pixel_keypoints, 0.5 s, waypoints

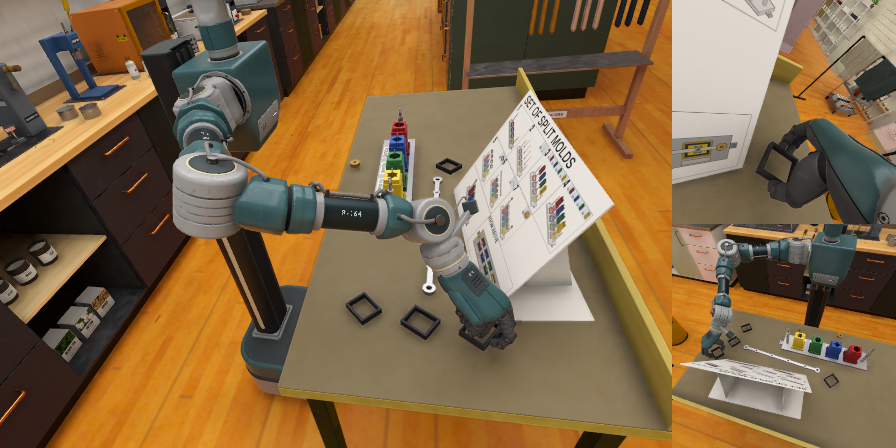R 248 177 664, 14 77 62, 68 38 -62, 44, tips 15 18 124, 23 77 125, 6 77 125, -10 42 56, -22 42 51. Base. Camera 1481, -14 -77 -62

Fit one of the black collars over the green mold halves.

R603441669590510638614520666t501516497i499491499m500492498r500500500l500500500
